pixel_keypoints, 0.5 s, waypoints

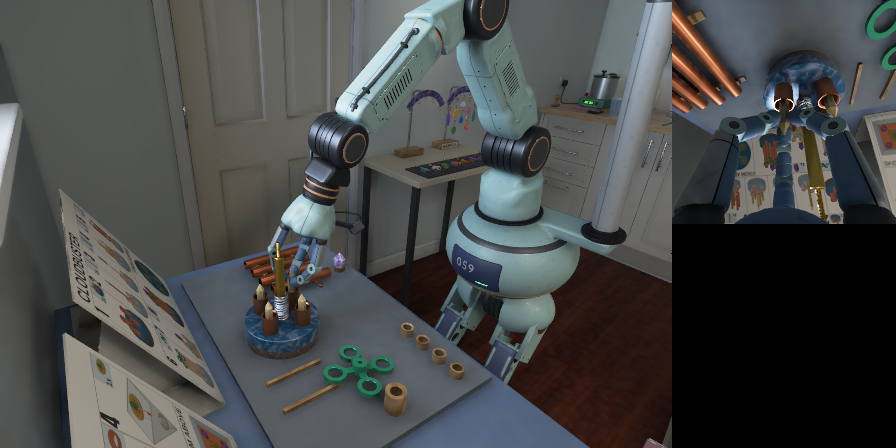R -81 90 732, -34 89 30, -20 25 -95, 10, tips 0 -13 147, 12 7 147, -11 6 146. Base. Camera 509, 1 -90 -43

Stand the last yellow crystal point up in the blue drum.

R475494508456579501453585514t500505498i494495497m503499499
